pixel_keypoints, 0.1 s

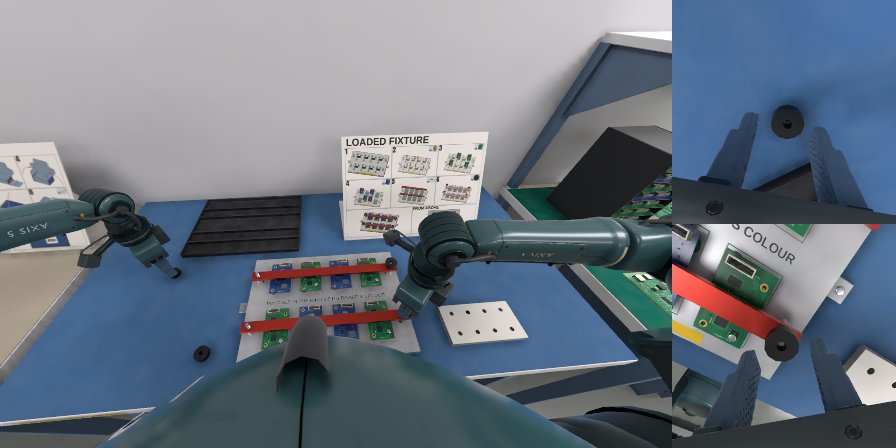R 151 166 462, 0 70 72, 66 -54 52, 40. L -437 111 577, 0 70 71, -76 -46 46, 42. Base. Camera 537, 0 -70 -72

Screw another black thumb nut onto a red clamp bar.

R589573506567639498575601510 L302517500 B500500500
